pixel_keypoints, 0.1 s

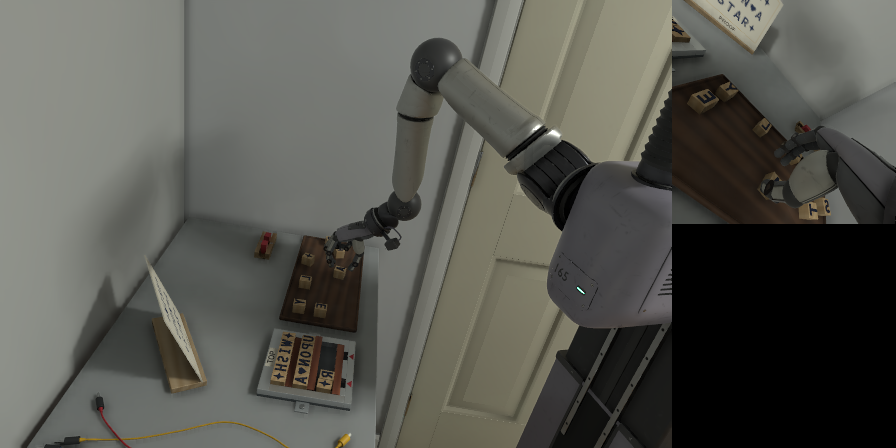R 13 89 1181, -19 85 48, -96 -27 9, 30, tips 13 18 104, 20 61 106, 5 60 105, -8 34 55. Base. Camera 1495, 14 -87 -48

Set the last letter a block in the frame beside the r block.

R516484518517557516493547517t500500500i500499500m500500500r500500500 B500500500
